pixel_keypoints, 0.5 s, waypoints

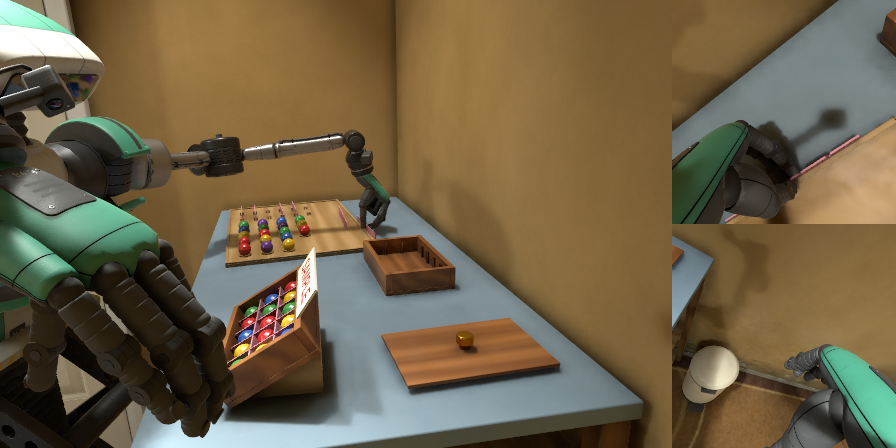R -126 93 284, 5 96 28, 98 1 -20, 96, tips 15 -12 123, 21 106 124, 4 106 125, -13 107 122, -28 104 102. L 80 2 1251, -33 93 17, -92 -28 -27, 0, tips 16 -42 124, 25 -56 126, 6 -56 125, -10 -40 60, -21 -40 54. Base. Camera 377, -5 -96 -28

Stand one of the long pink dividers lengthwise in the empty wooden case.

R248436499206720499377741499i500500500r500500500 L532416487525484494531484494t501493498i498507498m500503499r500499497l500498497 B500500500
